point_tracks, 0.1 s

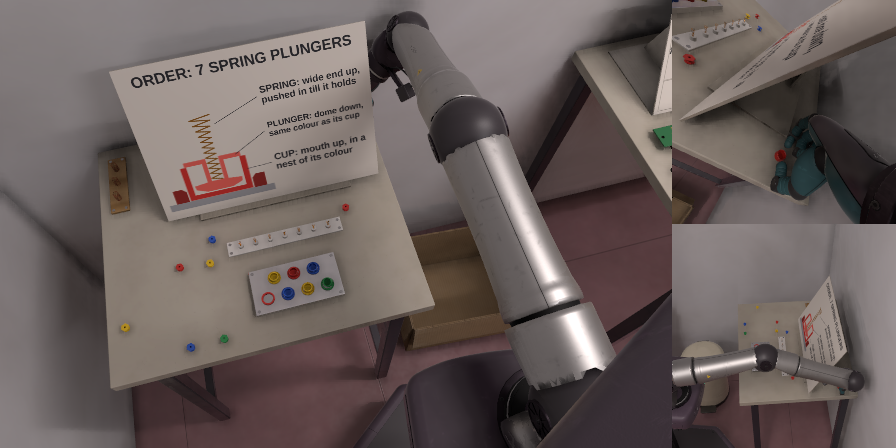R 26 -212 1123, 2 47 88, -98 19 -8, 12, tips 17 27 107, 17 66 108, 7 44 74, -10 40 66, -21 39 60. Base. Camera 898, -2 -47 -88
0: (347.3, 83.2, 1.016)
1: (354.8, 121.5, 1.124)
2: (339.9, 124.2, 1.121)
3: (0.017, 0.027, 0.107)
4: (0.017, 0.066, 0.108)
5: (0.007, 0.044, 0.074)
6: (-0.010, 0.040, 0.066)
7: (-0.021, 0.039, 0.060)
base: (0.000, 0.000, 0.000)

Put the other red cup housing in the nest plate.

0: (347.6, 86.0, 1.021)
1: (354.1, 123.8, 1.129)
2: (341.1, 126.4, 1.126)
3: (0.017, 0.029, 0.106)
4: (0.017, 0.061, 0.108)
